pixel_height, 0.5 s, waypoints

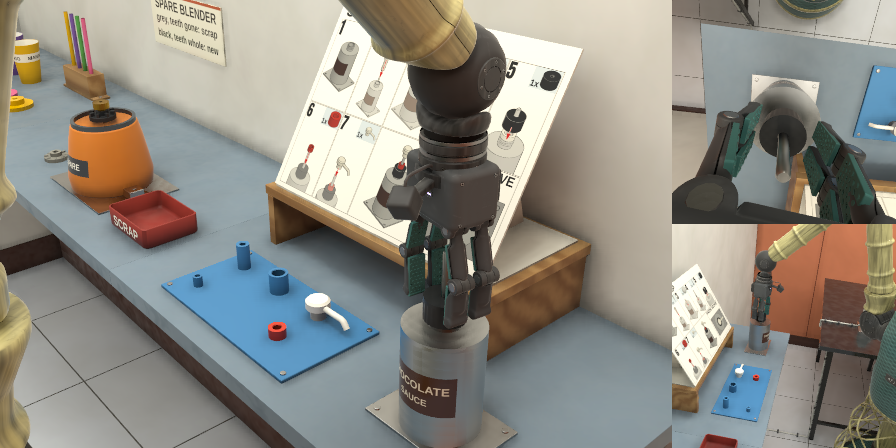R 105 427 698, 0 100 0, -49 0 87, 58. Camera 599, -1 45 89, 100 2 0

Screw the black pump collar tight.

R446290171500501500483
